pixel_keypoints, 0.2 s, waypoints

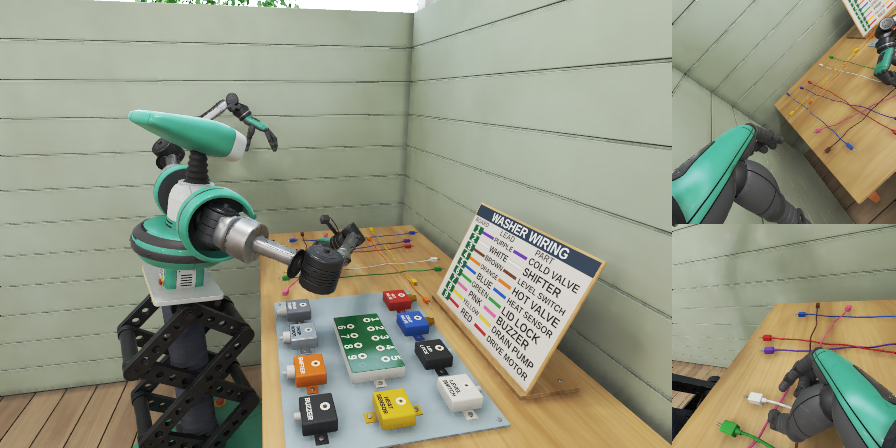R -104 132 1348, -69 71 13, -15 -31 94, 15, tips 15 24 124, 16 65 125, 6 44 74, -10 40 66, -22 39 59. L -319 -318 1631, 0 95 32, -100 0 -1, 96, tips 15 12 123, 21 -106 124, 4 -106 125, -13 -107 122, -28 -104 102. Base. Camera 594, 0 -95 -32

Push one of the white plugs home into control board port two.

R493518500470559496469551504t500501500i500503501m499500500r500499500l500500500 L422343500 B500500500
